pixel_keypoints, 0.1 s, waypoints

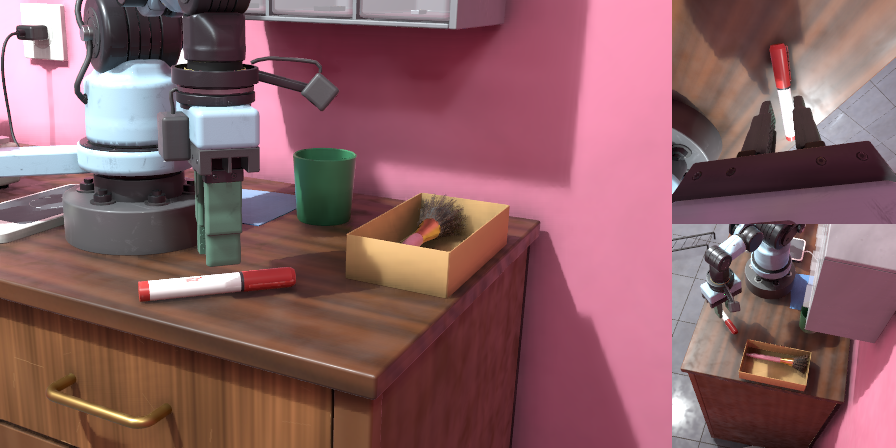R -101 18 695, -2 96 29, 35 28 -89, 25. Camera 1042, 2 -96 -29

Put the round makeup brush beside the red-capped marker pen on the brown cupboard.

R407265500395464500418484506
